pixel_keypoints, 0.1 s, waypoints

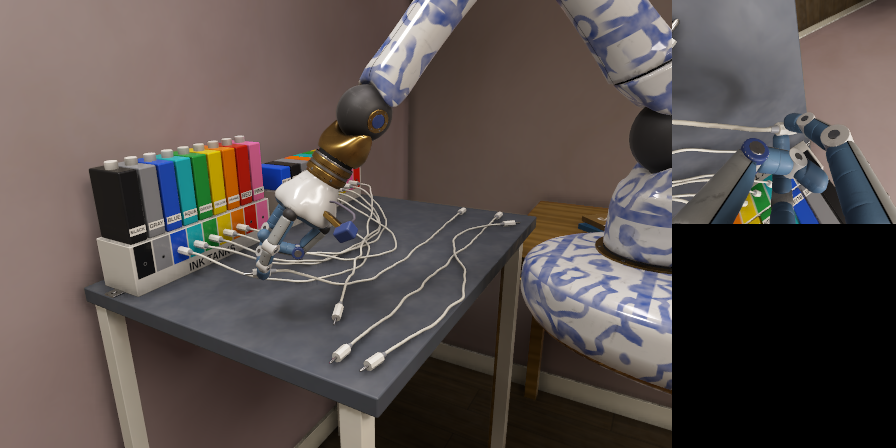R -97 61 698, -54 83 18, -83 -48 -28, 19, tips 0 29 101, 11 2 148, -12 4 148. Base. Camera 352, -4 -95 -31

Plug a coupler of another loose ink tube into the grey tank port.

R462448505426557509411544518t500500500i489498495m510497496 B500500500
